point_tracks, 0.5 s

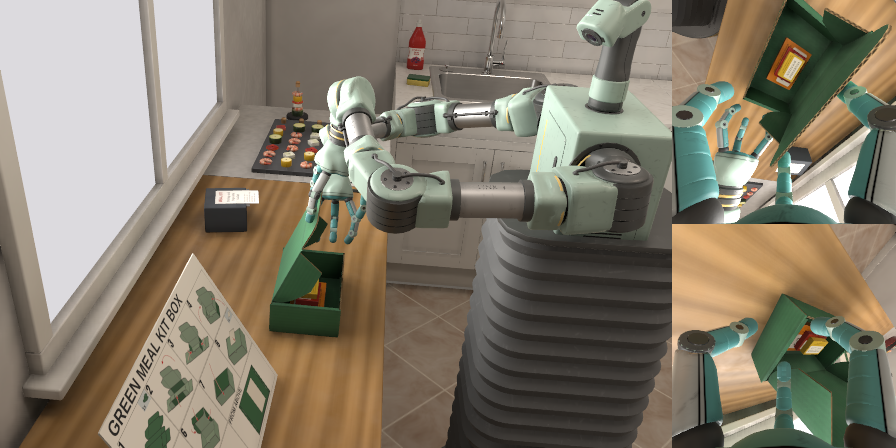R -8 31 1589, -6 100 -2, -3 -2 -100, 66, tips 0 -41 146, 36 21 147, -35 20 147. L -15 -37 1405, -19 86 48, -53 32 -79, 118, tips 0 68 147, 57 -33 147, -58 -33 146. Base. Camera 1765, 5 -88 -48
0: (334.6, 185.7, 1.592)
1: (332.2, 236.2, 1.632)
2: (331.0, 236.0, 1.546)
3: (0.000, -0.041, 0.146)
4: (0.036, 0.021, 0.147)
5: (-0.035, 0.020, 0.147)
10: (339.0, 153.3, 1.348)
11: (309.4, 215.4, 1.351)
12: (344.9, 195.8, 1.459)
13: (0.000, 0.068, 0.147)
14: (0.057, -0.033, 0.147)
15: (-0.058, -0.033, 0.146)
base: (0.000, 0.000, 0.000)

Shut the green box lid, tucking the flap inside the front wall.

0: (327.4, 190.3, 1.592)
1: (325.1, 240.7, 1.633)
2: (323.4, 240.8, 1.546)
4: (0.036, 0.020, 0.147)
5: (-0.035, 0.021, 0.147)
10: (362.8, 168.8, 1.362)
11: (334.3, 230.5, 1.365)
12: (367.6, 209.8, 1.473)
13: (0.000, 0.066, 0.146)
14: (0.058, -0.034, 0.147)
15: (-0.058, -0.034, 0.147)
